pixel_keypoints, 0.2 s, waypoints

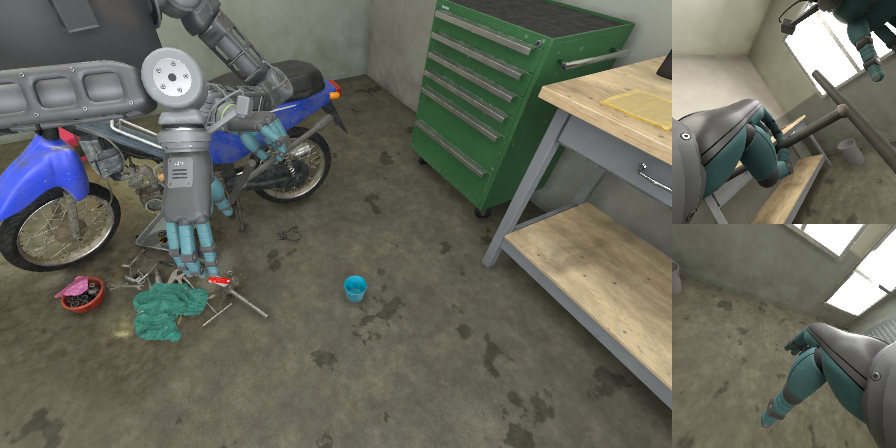R -182 21 520, 7 65 76, -2 76 -65, 96, tips 15 -12 123, 21 106 124, 4 106 125, -13 107 122. L -109 -126 687, 61 76 24, -61 25 76, 0, tips 17 -35 106, 19 -54 107, 6 -45 63, -10 -43 56. Base. Camera 1370, 0 -70 -72

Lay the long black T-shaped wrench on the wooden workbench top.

R351432500 L409298430448382422452375418t503484490i504518487m500500500r500500500 B500500500
